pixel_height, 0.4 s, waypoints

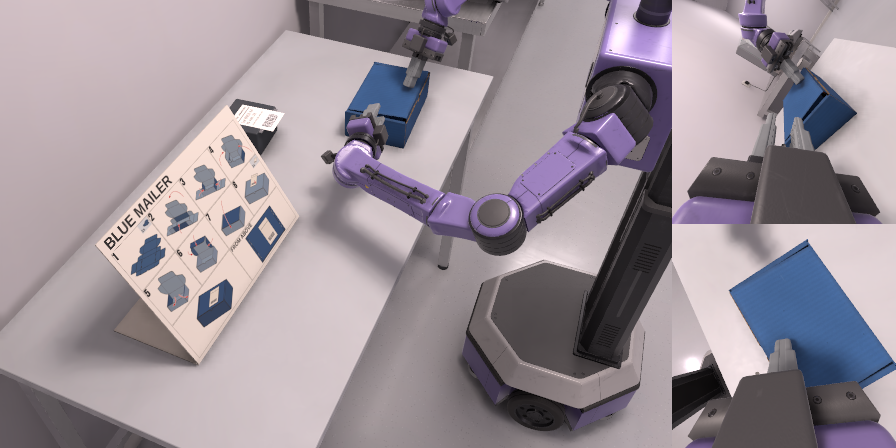R 182 956 1432, -35 85 -40, -75 0 67, 0. L 86 919 1244, 27 8 96, 32 93 -17, 24. Base. Camera 1060, 0 72 70, 100 0 0

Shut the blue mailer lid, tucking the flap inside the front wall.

R409086090500500500500 L374114142500500500500 B500500500
